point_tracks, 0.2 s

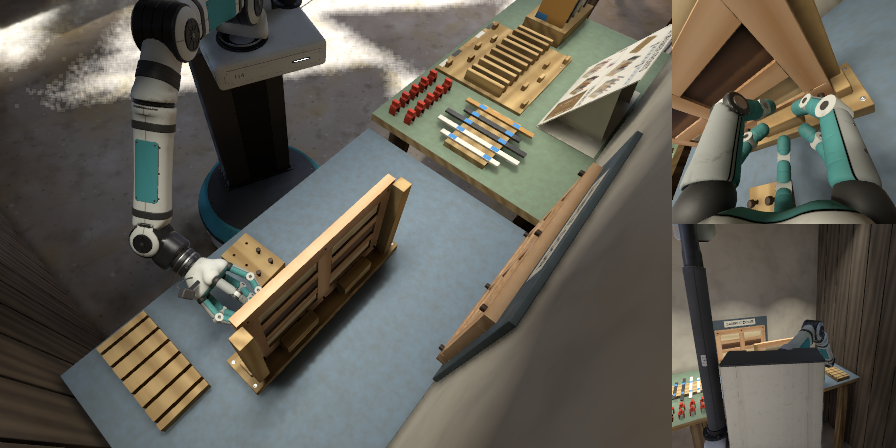R -189 183 851, 78 61 12, -34 26 90, 41, tips 0 -29 147, 26 -8 147, 16 23 147, -16 22 146, -26 -9 147. Base. Camera 934, 5 -53 -85
0: (202.7, 274.2, 0.837)
1: (250.0, 306.3, 0.824)
2: (246.0, 308.2, 0.878)
3: (0.000, -0.029, 0.147)
4: (0.026, -0.008, 0.147)
5: (0.016, 0.023, 0.147)
6: (-0.016, 0.022, 0.146)
7: (-0.026, -0.009, 0.147)
base: (0.000, 0.000, 0.000)

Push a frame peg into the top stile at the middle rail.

0: (198.9, 256.8, 0.816)
1: (252.6, 283.1, 0.830)
2: (244.9, 283.8, 0.882)
3: (0.000, -0.028, 0.147)
5: (0.016, 0.022, 0.147)
6: (-0.016, 0.022, 0.147)
7: (-0.027, -0.009, 0.147)
